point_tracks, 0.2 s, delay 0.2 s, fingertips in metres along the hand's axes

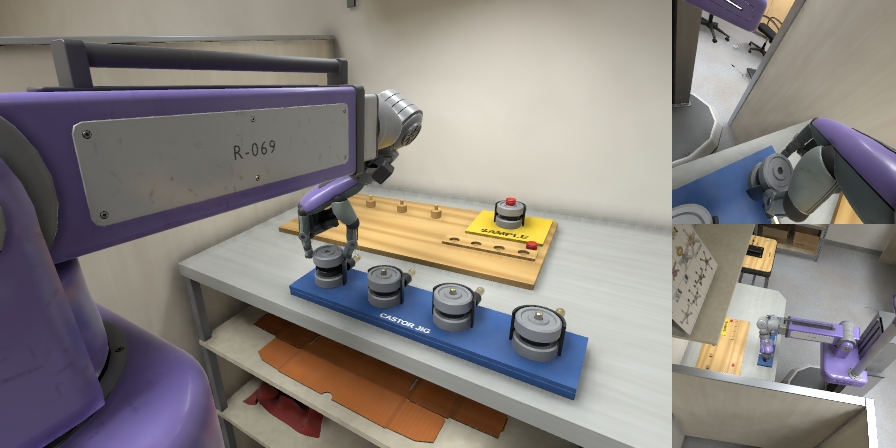R -16 43 650, 7 92 39, -99 2 13, 26, tips 15 14 122, 15 76 123, 7 32 70, -8 29 64, -17 31 57. Base. Camera 365, -7 -92 -39
0: (318.6, 178.7, 0.603)
1: (338.8, 249.5, 0.647)
2: (311.1, 249.9, 0.653)
3 thumb: (0.015, 0.014, 0.122)
4 index: (0.015, 0.076, 0.123)
5 middle: (0.007, 0.032, 0.070)
6 ring: (-0.008, 0.029, 0.064)
7 little: (-0.017, 0.031, 0.057)
base: (0.000, 0.000, 0.000)

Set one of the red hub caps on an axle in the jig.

0: (318.4, 178.6, 0.603)
1: (342.6, 249.4, 0.646)
2: (307.4, 249.8, 0.653)
3 thumb: (0.015, 0.008, 0.122)
4 index: (0.015, 0.086, 0.123)
5 middle: (0.007, 0.034, 0.082)
6 ring: (-0.008, 0.030, 0.070)
7 little: (-0.017, 0.031, 0.066)
